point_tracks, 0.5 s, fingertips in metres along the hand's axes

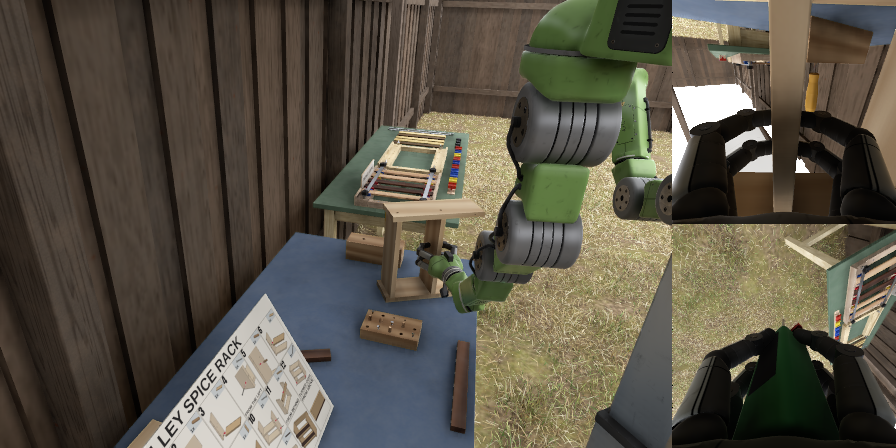R 715 -212 1330, 0 52 85, -75 -56 35, 18, tips 20 -16 145, 18 18 145, -18 18 146, -18 -18 145. L 284 73 1364, -20 -43 88, -98 6 -19, 11, tips 18 13 131, 18 -14 131, -18 -14 131, -18 14 130. Base. Camera 790, 3 -90 -43
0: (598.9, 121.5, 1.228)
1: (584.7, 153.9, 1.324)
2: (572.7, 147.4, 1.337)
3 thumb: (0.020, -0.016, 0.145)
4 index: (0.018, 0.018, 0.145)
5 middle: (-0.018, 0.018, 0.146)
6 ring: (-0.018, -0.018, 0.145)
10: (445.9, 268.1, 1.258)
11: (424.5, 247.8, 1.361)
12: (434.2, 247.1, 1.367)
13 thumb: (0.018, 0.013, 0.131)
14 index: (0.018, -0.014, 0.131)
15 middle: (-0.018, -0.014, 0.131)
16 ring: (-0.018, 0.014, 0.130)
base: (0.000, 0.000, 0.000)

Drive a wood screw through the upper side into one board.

0: (599.1, 121.2, 1.227)
1: (582.5, 152.3, 1.325)
2: (575.2, 148.4, 1.333)
3 thumb: (0.018, 0.012, 0.130)
4 index: (0.019, -0.024, 0.117)
5 middle: (-0.018, -0.024, 0.120)
6 ring: (-0.018, 0.023, 0.120)
10: (445.1, 268.8, 1.260)
11: (425.6, 248.3, 1.364)
12: (431.8, 247.8, 1.368)
13 thumb: (0.018, -0.009, 0.113)
14 index: (0.018, 0.019, 0.101)
15 middle: (-0.018, 0.020, 0.101)
16 ring: (-0.018, -0.020, 0.103)
